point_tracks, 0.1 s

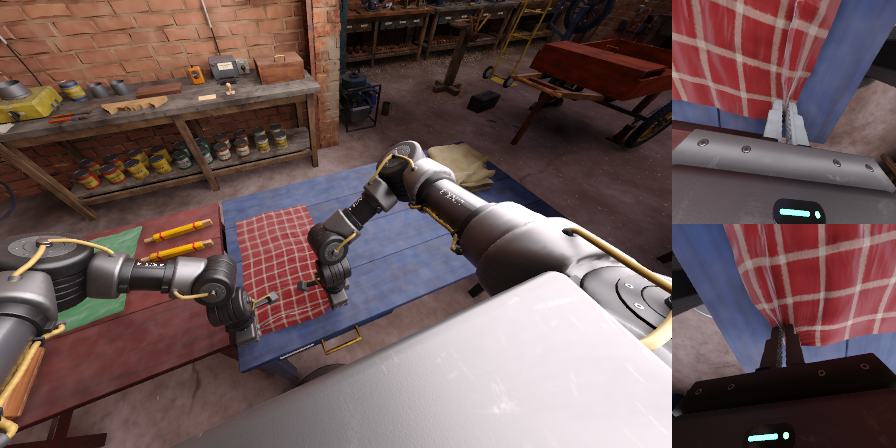R -8 242 717, 0 63 78, -37 -72 59, 7. L -237 314 659, 0 63 77, 36 72 -59, 7. Base. Camera 1506, 0 -63 -78
0: (332.2, 282.6, 0.624)
1: (334.0, 302.5, 0.709)
2: (330.9, 294.8, 0.725)
10: (241.3, 317.2, 0.567)
11: (255.1, 334.4, 0.651)
12: (253.7, 325.2, 0.667)
base: (0.000, 0.000, 0.000)

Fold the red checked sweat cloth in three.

0: (332.5, 280.7, 0.610)
1: (333.9, 300.4, 0.697)
2: (331.4, 294.1, 0.709)
10: (239.3, 315.5, 0.553)
11: (253.6, 332.4, 0.639)
12: (252.4, 324.8, 0.652)
